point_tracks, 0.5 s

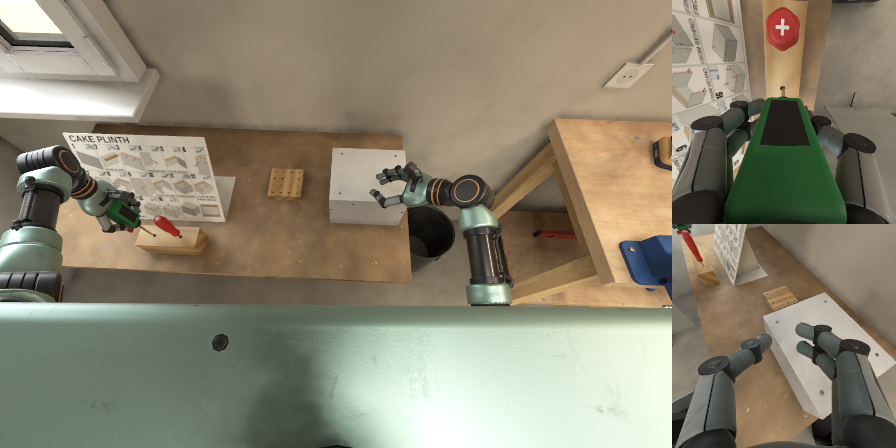R 114 -99 730, -70 -18 70, 50 -81 29, 26, tips 0 -22 146, 12 21 147, -12 22 147. L -580 -16 778, 0 43 90, -7 90 -43, 35, tips 0 26 145, 12 -26 146, -12 -26 146. Base. Camera 897, 0 -42 -91
0: (420.2, 189.3, 0.646)
1: (374.5, 192.0, 0.723)
2: (382.5, 178.3, 0.737)
3: (0.000, -0.022, 0.146)
4: (0.012, 0.021, 0.147)
5: (-0.012, 0.022, 0.147)
10: (93.5, 194.7, 0.670)
11: (123.1, 226.2, 0.766)
12: (130.8, 208.6, 0.790)
13: (0.000, 0.026, 0.145)
14: (0.012, -0.026, 0.146)
15: (-0.012, -0.026, 0.146)
base: (0.000, 0.000, 0.000)

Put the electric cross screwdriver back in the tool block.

0: (420.3, 189.4, 0.646)
1: (374.5, 192.1, 0.723)
2: (382.6, 178.3, 0.737)
5: (-0.012, 0.021, 0.147)
10: (95.7, 196.3, 0.676)
11: (125.8, 224.8, 0.776)
12: (131.3, 212.1, 0.793)
13: (0.000, -0.017, 0.120)
14: (0.012, 0.009, 0.131)
15: (-0.012, 0.008, 0.131)
